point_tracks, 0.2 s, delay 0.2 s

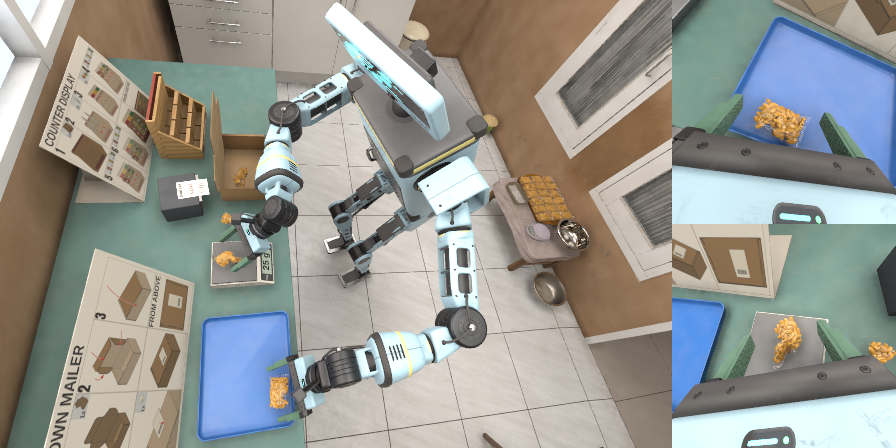R -302 83 931, -75 56 35, -46 -83 33, 88. L -147 425 827, -79 46 40, -31 -87 39, 108. Base. Camera 987, 18 -46 -87
0: (257.0, 229.1, 0.888)
1: (235.4, 268.9, 0.913)
2: (222.2, 236.3, 0.948)
10: (313.1, 378.3, 0.779)
11: (270.9, 365.1, 0.852)
12: (283.1, 419.2, 0.802)
base: (0.000, 0.000, 0.000)

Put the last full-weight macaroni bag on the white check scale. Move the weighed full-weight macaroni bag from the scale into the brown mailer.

0: (255.6, 233.5, 0.908)
1: (231.2, 264.0, 0.942)
2: (224.8, 248.0, 0.960)
10: (311.1, 378.8, 0.802)
11: (271.9, 374.0, 0.867)
12: (280.1, 409.9, 0.833)
